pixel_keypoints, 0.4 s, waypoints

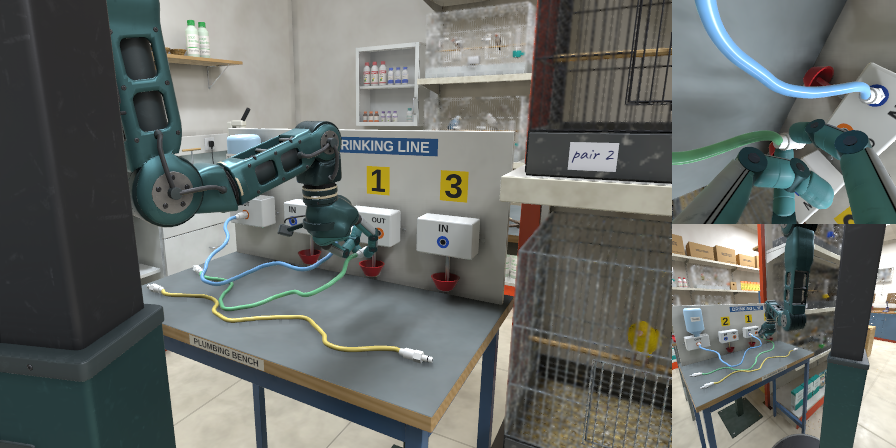R 45 56 894, 48 58 66, 48 -80 36, 23, tips 0 30 107, 13 7 151, -13 7 151. Base. Camera 1236, -2 -97 -24

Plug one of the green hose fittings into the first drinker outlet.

R503476531522541537528518538i477486483m523486483 B500500500
